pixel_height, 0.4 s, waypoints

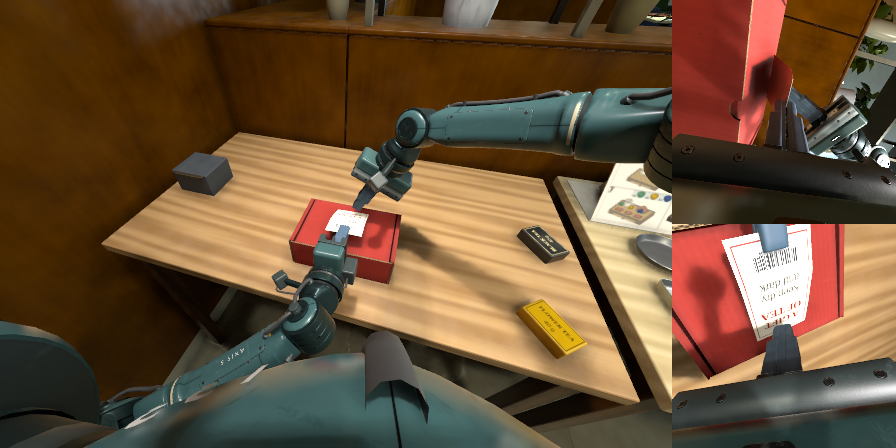R 52 380 437, -41 90 12, -87 -43 23, 0. L 16 386 353, 26 11 96, 1 -99 11, 0. Base. Head 9 46. Camera 504, 0 71 70, 100 0 0

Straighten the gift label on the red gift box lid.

R357211096500501500500 L343236106500500500499
